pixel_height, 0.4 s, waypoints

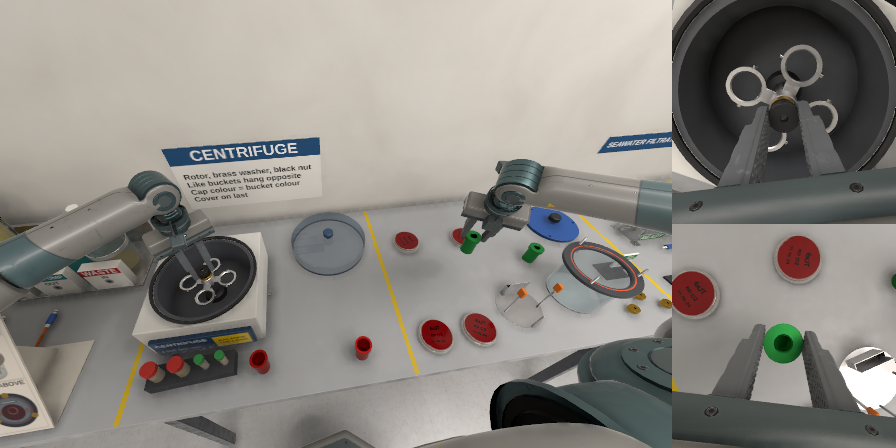R 383 564 502, 13 94 33, 92 0 -38, 41. L -349 596 406, 0 100 0, -75 -1 -67, 30. Base. Head -18 46. Camera 747, 0 72 69, 100 0 0

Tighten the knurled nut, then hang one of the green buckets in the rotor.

R473233184500500499490 L201269150500626500471 B500500500
